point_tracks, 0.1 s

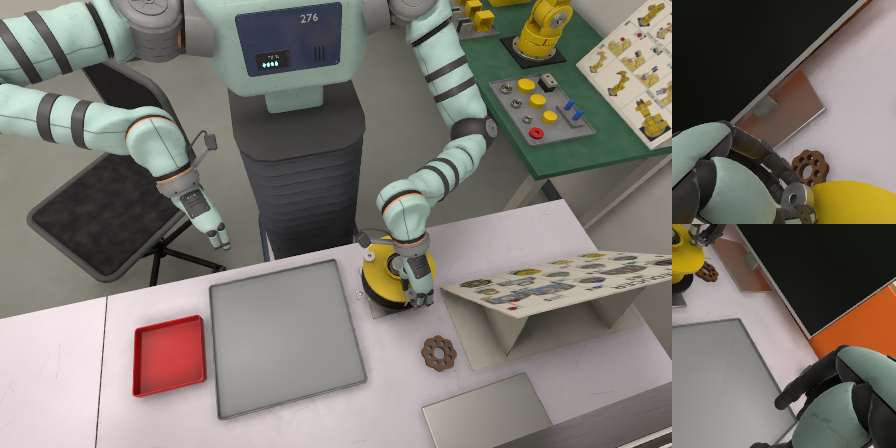R -211 24 664, -1 51 86, 55 72 -42, 20, tips 13 17 104, 13 62 106, 6 37 62. L 149 137 726, 0 50 86, -48 -76 44, 15, tips 15 -26 104, 18 -55 105, 2 -52 105. Base. Camera 832, 1 -50 -86
0: (198.1, 198.8, 0.560)
1: (214.5, 228.3, 0.672)
2: (223.6, 244.3, 0.655)
3: (0.013, 0.017, 0.104)
4: (0.013, 0.062, 0.106)
5: (0.006, 0.037, 0.062)
10: (422.4, 268.1, 0.622)
11: (404.9, 284.7, 0.733)
12: (415.1, 299.6, 0.718)
13: (0.015, -0.026, 0.104)
14: (0.018, -0.055, 0.105)
15: (0.002, -0.052, 0.105)
base: (0.000, 0.000, 0.000)

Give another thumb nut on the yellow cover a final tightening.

0: (197.9, 198.9, 0.560)
1: (214.3, 228.2, 0.672)
2: (223.6, 244.5, 0.655)
10: (422.5, 267.9, 0.622)
11: (408.5, 287.4, 0.730)
12: (411.4, 296.9, 0.720)
13: (0.011, -0.045, 0.096)
14: (0.017, -0.041, 0.100)
15: (0.003, -0.046, 0.102)
